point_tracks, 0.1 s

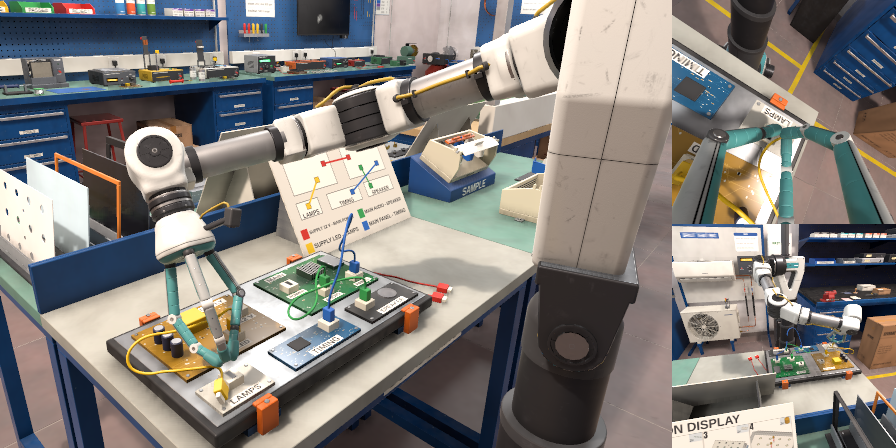R -152 178 709, 36 93 -10, -66 18 -73, 0, tips 0 -10 200, 1 0 197, -6 7 200. Base. Camera 1377, 2 -93 -37
0: (194.0, 271.2, 0.721)
1: (229.4, 351.1, 0.716)
2: (217.3, 356.4, 0.701)
3: (0.000, -0.010, 0.200)
4: (0.001, 0.000, 0.197)
5: (-0.006, 0.007, 0.200)
base: (0.000, 0.000, 0.000)

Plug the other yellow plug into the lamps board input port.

0: (194.2, 270.1, 0.719)
1: (229.6, 349.9, 0.717)
2: (217.9, 355.3, 0.703)
3: (0.000, -0.003, 0.199)
4: (0.003, 0.001, 0.199)
5: (-0.002, 0.001, 0.199)
